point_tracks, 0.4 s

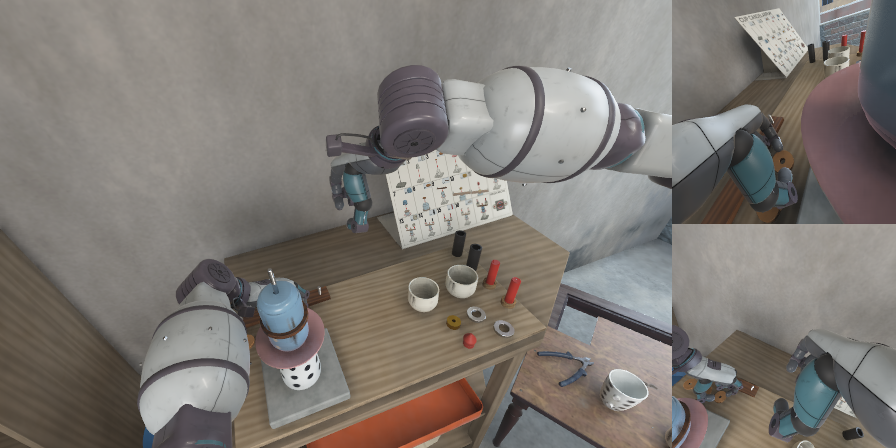R 20 -12 581, -8 83 55, -31 -54 78, 32, tips 24 22 136, 24 94 137, 8 55 93. L -103 245 745, 31 84 45, -53 55 -65, 17, tips 24 -31 134, 26 -83 135, 9 -54 84. Camera 652, -10 -80 -59
0: (352.0, 157.0, 0.515)
1: (350.0, 223.8, 0.560)
2: (340.9, 209.7, 0.601)
3: (0.024, 0.022, 0.136)
4: (0.024, 0.094, 0.137)
5: (0.008, 0.055, 0.093)
10: (273.7, 286.2, 0.690)
11: (288.3, 328.1, 0.733)
12: (297.6, 316.8, 0.757)
13: (0.024, -0.031, 0.134)
14: (0.026, -0.083, 0.135)
15: (0.009, -0.054, 0.084)

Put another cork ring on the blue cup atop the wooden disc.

0: (352.1, 157.1, 0.515)
1: (350.1, 223.9, 0.560)
2: (341.0, 209.8, 0.601)
10: (272.7, 283.3, 0.685)
11: (287.8, 325.5, 0.727)
12: (296.7, 314.7, 0.750)
13: (0.024, -0.032, 0.133)
14: (0.026, -0.080, 0.134)
